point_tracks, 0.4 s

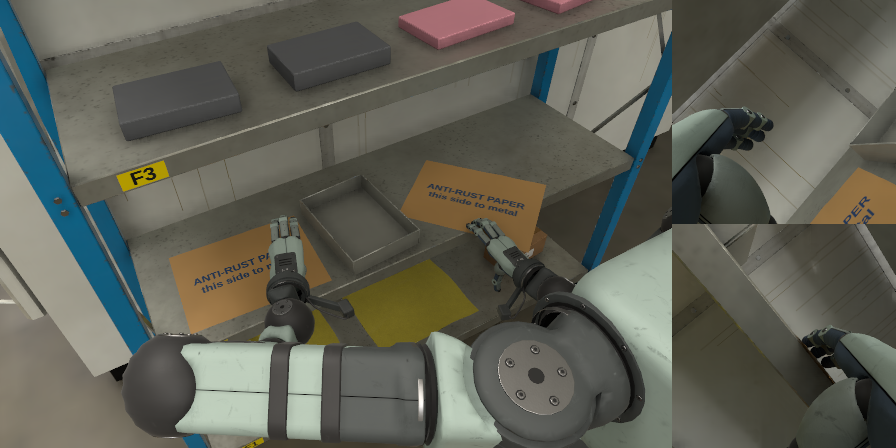R 307 70 1109, -24 15 96, -37 -93 6, 81, tips 13 -31 89, 18 110 89, 4 111 90, -11 111 88. L -70 57 920, -1 8 100, 16 98 -8, 81, tips 13 24 95, 18 -103 96, 3 -103 97, -11 -104 93. Camera 1336, -6 -72 -69
0: (512.7, 250.4, 0.994)
1: (489.8, 278.5, 1.107)
2: (471.4, 234.1, 1.112)
3: (0.013, -0.031, 0.089)
4: (0.018, 0.110, 0.089)
5: (0.004, 0.111, 0.090)
6: (-0.011, 0.111, 0.088)
10: (289.8, 253.9, 0.800)
11: (299.5, 283.9, 0.916)
12: (290.5, 227.1, 0.924)
13: (0.013, 0.024, 0.095)
14: (0.018, -0.103, 0.096)
15: (0.003, -0.103, 0.097)
16: (-0.011, -0.104, 0.093)

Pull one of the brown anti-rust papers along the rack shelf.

0: (518.5, 246.6, 0.984)
1: (492.9, 274.6, 1.096)
2: (473.1, 230.5, 1.098)
4: (0.018, 0.108, 0.091)
5: (0.004, 0.106, 0.093)
10: (289.9, 253.8, 0.801)
11: (299.5, 283.9, 0.916)
12: (290.6, 227.0, 0.924)
15: (0.003, -0.104, 0.097)
